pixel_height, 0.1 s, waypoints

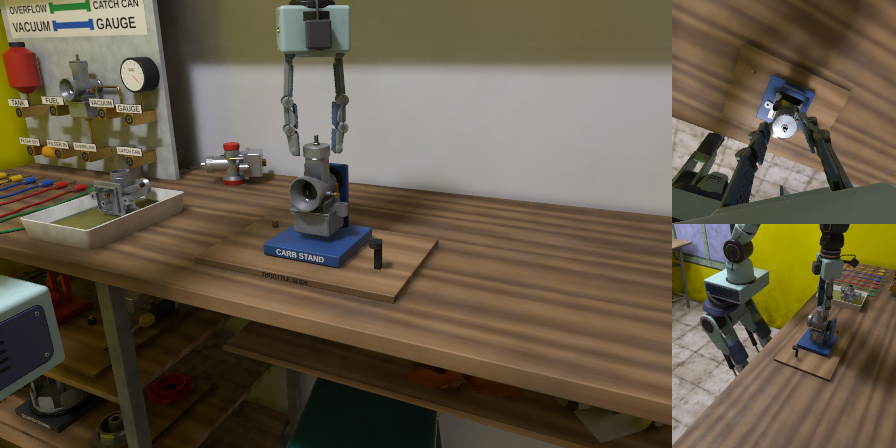R -33 142 758, -1 100 1, 98 0 22, 51. Camera 328, -1 34 94, 100 2 0

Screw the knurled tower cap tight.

R315138185501426499500
